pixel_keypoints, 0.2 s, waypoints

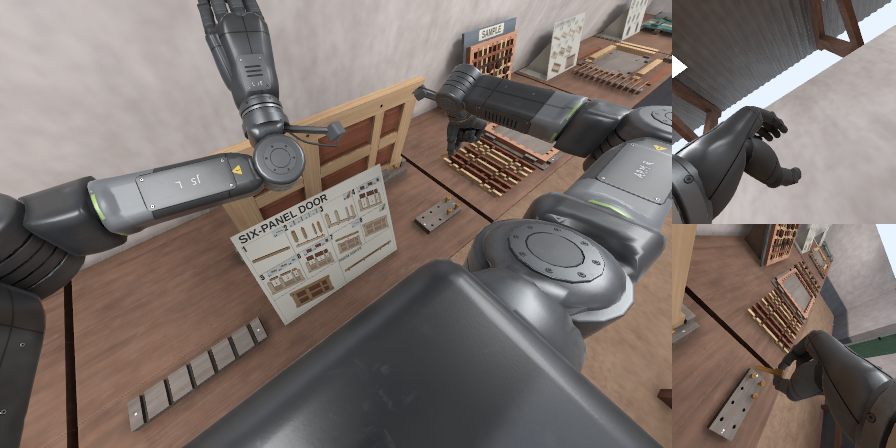R 353 -221 669, 13 67 73, 74 -55 38, 3, tips 16 34 124, 16 59 126, 6 45 63, -10 42 56, -22 41 51. L -143 -297 345, -42 -75 52, -7 59 80, 60, tips 15 -9 124, 21 -84 126, 4 -84 126, -12 -84 122, -27 -87 109. Base. Head -35 55. Camera 672, 0 -57 -82

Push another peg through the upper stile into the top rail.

R636303451614370475616367470t501508498i501492498m500500500r500500500l501499501 L426255500413259505398155494t499501500i500500500m500500500r500500500l500500500 B500500500
